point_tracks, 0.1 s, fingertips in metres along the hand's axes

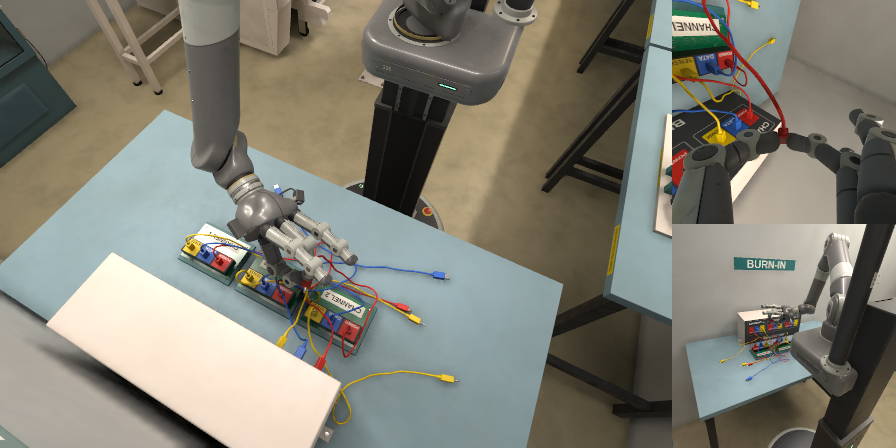R -50 97 627, 56 82 -4, 51 -38 -77, 6, tips 0 -17 157, 30 94 176, 0 13 160, -30 94 177. Base. Camera 839, 1 -49 -87
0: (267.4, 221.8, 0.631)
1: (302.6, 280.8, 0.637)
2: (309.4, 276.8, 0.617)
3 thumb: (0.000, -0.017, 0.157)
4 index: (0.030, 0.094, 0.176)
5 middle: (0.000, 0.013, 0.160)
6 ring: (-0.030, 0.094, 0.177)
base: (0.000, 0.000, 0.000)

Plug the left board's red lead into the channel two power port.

0: (251.4, 220.4, 0.642)
1: (280.4, 281.9, 0.638)
2: (284.1, 279.6, 0.621)
3 thumb: (0.000, -0.006, 0.150)
5 middle: (0.000, -0.004, 0.150)
6 ring: (-0.030, 0.095, 0.176)
